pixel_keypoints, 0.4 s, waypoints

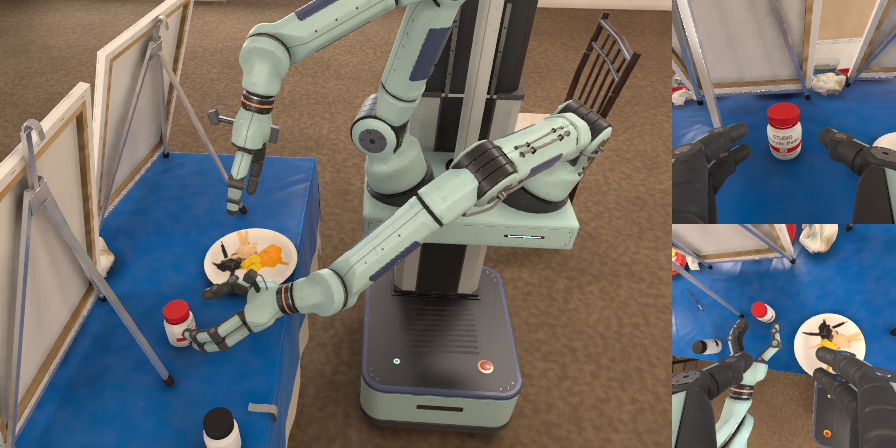R -191 -61 1124, -25 86 44, 6 -43 90, 80, tips 0 -52 177, 15 51 178, -15 51 178. L -270 186 1152, -94 21 28, 8 -65 76, 91, tips 0 57 177, 15 -56 178, -15 -56 178. Camera 969, 0 -76 -65

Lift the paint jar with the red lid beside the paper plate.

R414369500398469498409438502t500500500i500500500m500500500 L405629516360617511348673520t500494500i500508500m500508500
